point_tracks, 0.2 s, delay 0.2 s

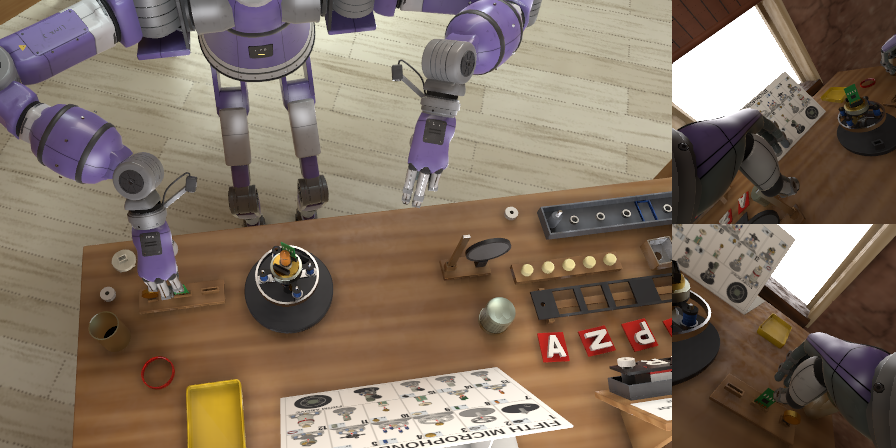R -303 107 1118, -1 53 85, 15 84 -52, 10, tips 15 34 125, 24 59 126, 6 59 125, -10 40 66. L 138 -67 1059, -7 63 77, 18 -75 63, 46, tips 15 -16 124, 24 -77 125, 6 -77 125, -10 -40 66. Base. Camera 1147, 3 -46 -89
0: (157.8, 248.7, 1.016)
1: (173.2, 273.1, 1.125)
2: (173.4, 287.3, 1.110)
3: (0.015, 0.034, 0.125)
4: (0.024, 0.059, 0.126)
5: (0.006, 0.059, 0.125)
6: (-0.010, 0.040, 0.066)
10: (425.1, 134.9, 0.967)
11: (414.5, 172.4, 1.080)
12: (410.8, 199.0, 1.038)
13: (0.015, -0.016, 0.124)
14: (0.024, -0.077, 0.125)
15: (0.006, -0.077, 0.125)
16: (-0.010, -0.040, 0.066)
base: (0.000, 0.000, 0.000)

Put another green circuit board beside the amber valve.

0: (160.6, 254.1, 1.036)
1: (175.5, 276.8, 1.147)
2: (175.7, 292.4, 1.129)
3: (0.015, 0.032, 0.125)
4: (0.024, 0.061, 0.126)
5: (0.006, 0.061, 0.125)
10: (425.1, 135.0, 0.967)
11: (414.5, 172.3, 1.080)
12: (410.8, 199.0, 1.038)
14: (0.024, -0.078, 0.125)
